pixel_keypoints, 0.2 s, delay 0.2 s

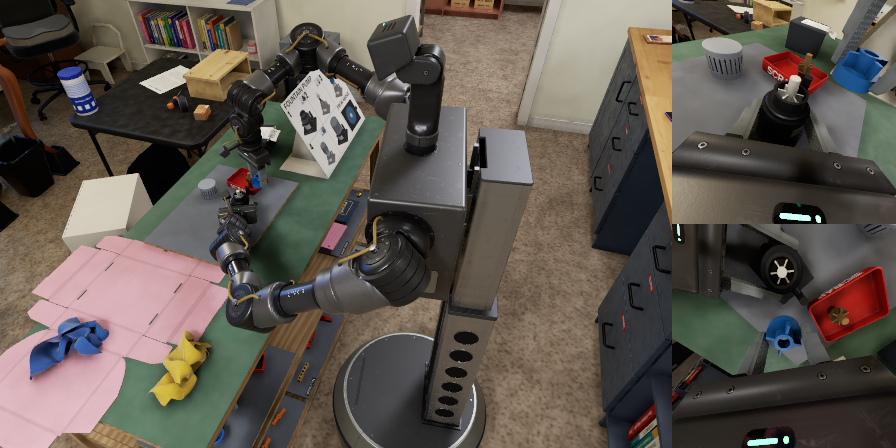R -245 -142 1409, 4 72 69, -64 -51 57, 45. L -306 -64 1430, -11 -40 91, 99 -12 6, 58. Base. Camera 968, -4 -72 -69

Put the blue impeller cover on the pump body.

R393386473407439479395430471 L401492501415469501395472502 B500500500
